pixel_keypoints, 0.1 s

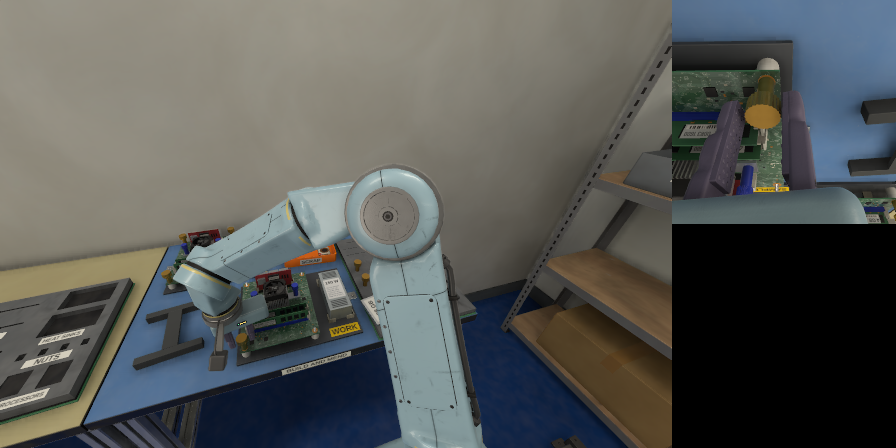R -214 246 513, 0 85 53, -89 25 -40, 29. Camera 527, 0 -85 -53

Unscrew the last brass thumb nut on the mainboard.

R385610513410668493387668530
